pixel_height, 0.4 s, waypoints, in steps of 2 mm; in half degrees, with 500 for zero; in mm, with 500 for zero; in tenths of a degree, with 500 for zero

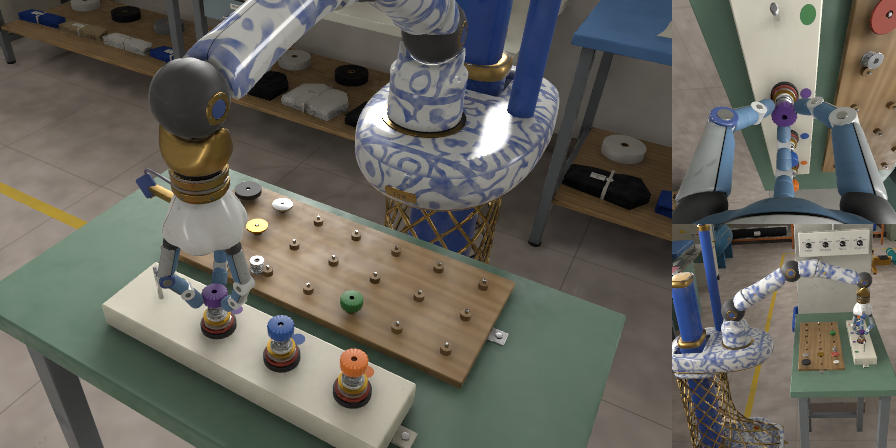R -133 522 534, -1 100 0, 91 1 42, 27, tips 0 -21 147, 19 11 147, -19 11 147. Base. Camera 1498, 1 62 79, 100 -2 0

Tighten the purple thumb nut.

R213290488500562500482t500516492i481489489m519490489 B500500500
